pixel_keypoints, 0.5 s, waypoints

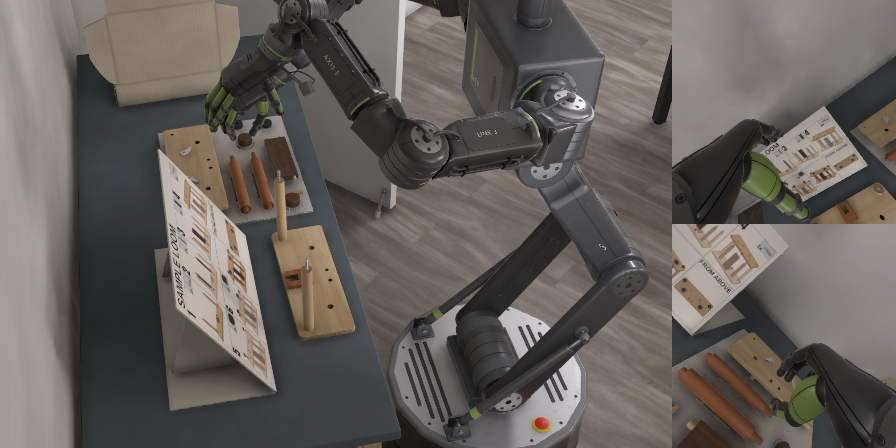R -204 -201 2102, -20 73 65, -89 14 -43, 32, tips 15 24 124, 24 71 125, 6 70 125, -10 40 66, -21 39 60. L -157 -193 1680, 1 74 68, 98 -14 14, 96, tips 15 12 123, 21 -106 124, 4 -106 125, -13 -107 122, -28 -104 102. Base. Camera 1410, 0 -73 -68

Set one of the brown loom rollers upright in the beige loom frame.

R418308518432373515406377520t500500500i500500500m500500500l501500500 L406249499442330500377342500 B500500500
